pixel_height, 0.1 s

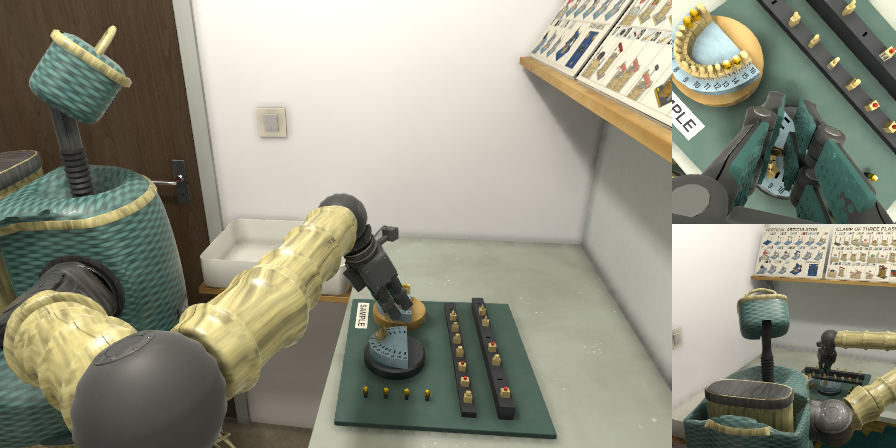R 97 525 800, 43 88 21, 43 0 -90, 12. Base. Camera 646, -1 40 91, 100 4 0

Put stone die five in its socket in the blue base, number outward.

R394306113500500501488 B500500500
